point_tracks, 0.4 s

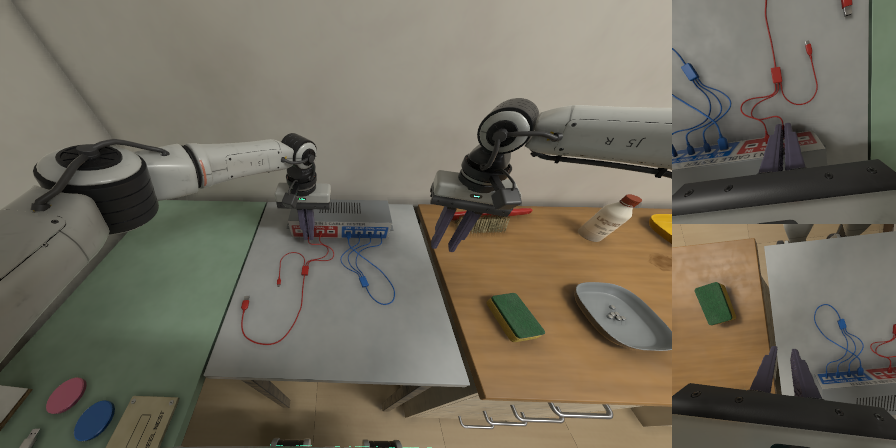R 242 43 501, 0 70 71, -96 -20 19, 25. L -79 30 651, 0 70 71, -100 -3 2, 5. Base. Head 1 46. Camera 528, 0 -70 -72
0: (465.4, 200.8, 0.415)
1: (453.7, 244.3, 0.497)
2: (432.4, 240.0, 0.505)
10: (303.7, 201.7, 0.566)
11: (303.5, 233.3, 0.651)
12: (311.9, 233.5, 0.651)
base: (0.000, 0.000, 0.000)
head: (0.013, 0.799)

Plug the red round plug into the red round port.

0: (465.2, 200.7, 0.416)
1: (453.5, 244.2, 0.498)
2: (432.2, 239.9, 0.506)
10: (303.7, 197.9, 0.573)
11: (304.3, 228.7, 0.661)
12: (311.2, 228.8, 0.661)
